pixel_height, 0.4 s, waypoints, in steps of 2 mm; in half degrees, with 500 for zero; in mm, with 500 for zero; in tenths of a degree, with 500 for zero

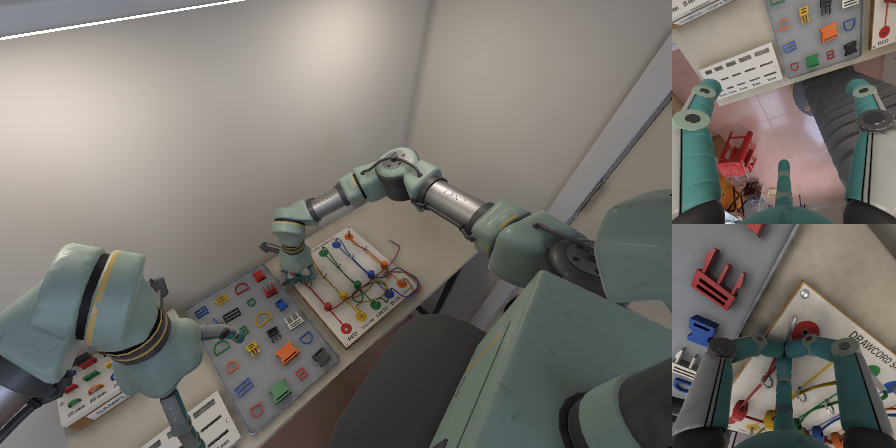R -113 762 497, 0 100 0, 72 0 69, 3, tips 0 -9 133, 8 5 132, -8 5 132. L -207 467 135, 0 100 0, 62 0 78, 142, tips 0 82 147, 71 -41 147, -71 -41 147. Base. Camera 1537, 0 73 69, 100 1 0

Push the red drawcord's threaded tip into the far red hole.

R298278387500500500497t500500500i501500500m506496501 L191380535500500500500 B500500500
